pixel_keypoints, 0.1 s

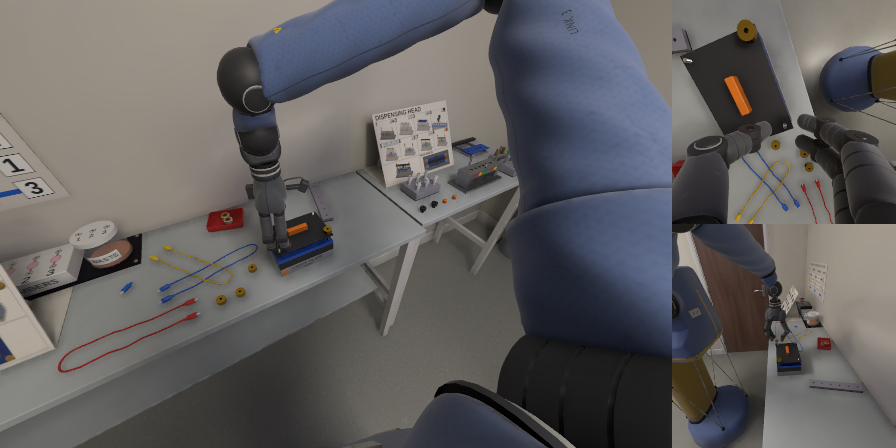R -142 29 629, 1 75 66, 10 66 -74, 32, tips 0 -28 177, 15 27 178, -15 27 179. Base. Camera 592, 0 -75 -66

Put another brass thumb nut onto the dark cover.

R413469463425518463424537471t500500500i500500500m500500500 B500500500
